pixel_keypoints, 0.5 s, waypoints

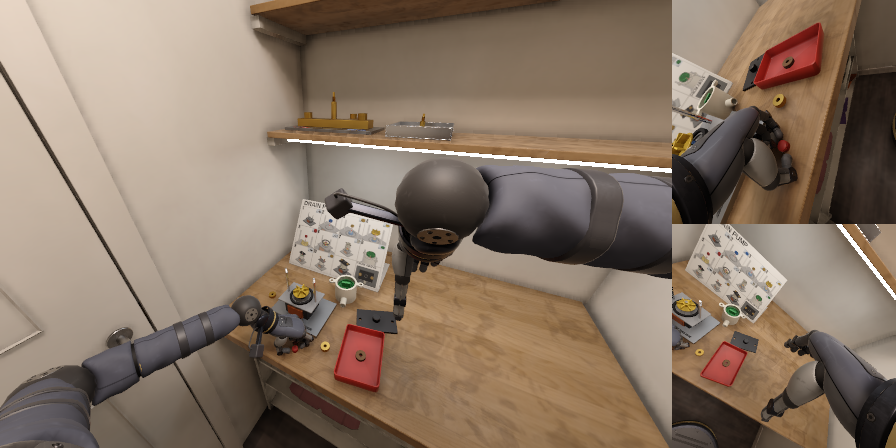R 114 103 378, 0 88 48, 38 -44 81, 96, tips 15 -12 123, 21 106 124, 4 106 125, -13 107 122, -28 104 102. L -123 380 675, 0 88 47, -95 15 -28, 15, tips 17 -26 107, 17 -68 108, 6 -44 74, -10 -40 66, -22 -39 60. Base. Camera 653, 0 -88 -48

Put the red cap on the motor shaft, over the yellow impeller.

R578496499561628500570559500t500500500 L455647501455688503463685499t500495500i500506500m500500500r500500500l500500500 B500500500
